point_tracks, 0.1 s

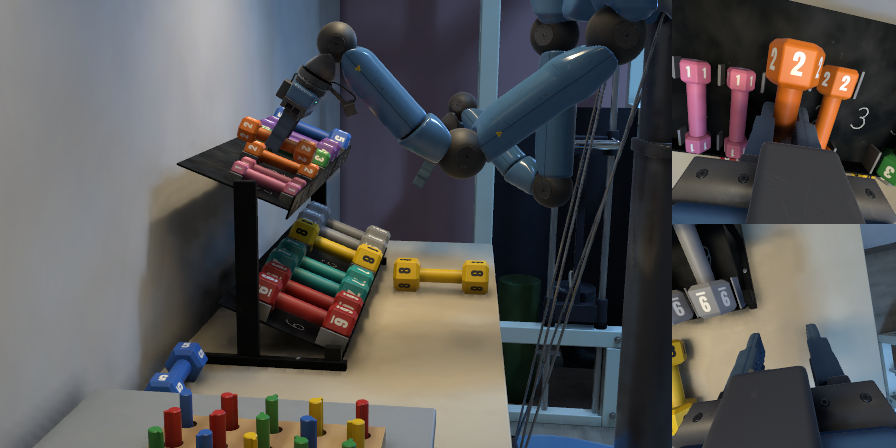R 222 -115 2366, -47 84 27, 17 -21 96, 49. L -116 -157 1722, -53 81 25, 15 -20 97, 23. Base. Camera 587, 0 -98 -21
0: (441.7, 140.3, 2.334)
1: (418.0, 181.8, 2.333)
2: (420.0, 177.5, 2.399)
10: (307.2, 88.3, 1.692)
11: (277.2, 139.9, 1.743)
12: (272.3, 142.5, 1.701)
base: (0.000, 0.000, 0.000)

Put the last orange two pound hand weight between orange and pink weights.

0: (442.0, 140.2, 2.334)
1: (418.3, 181.7, 2.333)
2: (420.3, 177.4, 2.399)
10: (308.0, 88.6, 1.692)
11: (276.7, 140.8, 1.732)
12: (274.4, 142.0, 1.713)
